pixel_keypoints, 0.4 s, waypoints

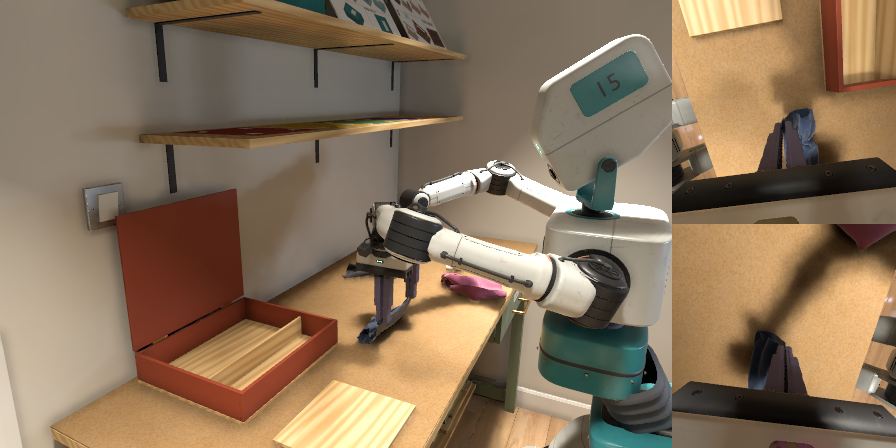R 208 191 1338, 0 97 25, 87 12 -48, 2. L 117 230 1190, 1 97 24, -87 -11 49, 7. Base. Camera 596, -1 -97 -25

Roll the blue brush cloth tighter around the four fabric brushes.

R574527496571588495575589498 L547554495540622496552626493 B500500500
